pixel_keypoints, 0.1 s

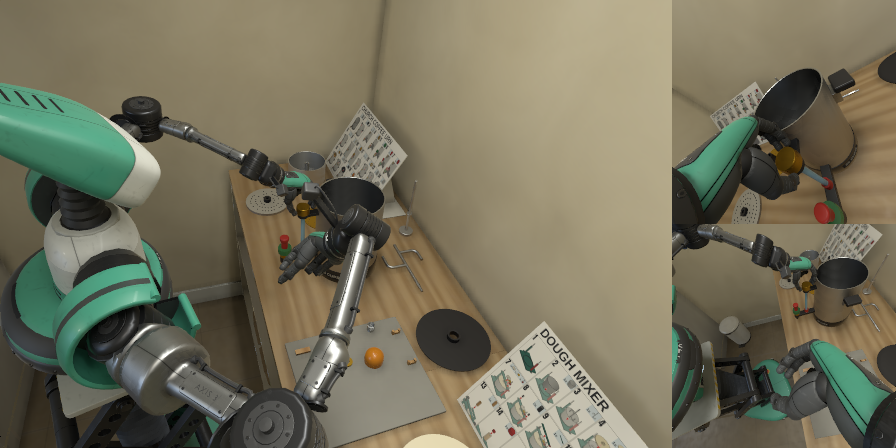R -95 92 854, -71 65 26, 8 -29 95, 29, tips 15 25 124, 24 69 125, 6 69 125, -10 40 66, -21 39 60. L -94 -47 1267, 7 70 71, -82 45 -36, 42, tips 15 -19 124, 24 -75 126, 6 -76 125, -10 -40 65, -21 -38 59. Base. Camera 1034, 6 -77 -64

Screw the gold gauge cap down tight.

R494510500447579496453563503t500499500i500500500m500500500r500500500 L462428495461483496471466503t500500500i500499500m500500500r500500501l500499500 B500500500
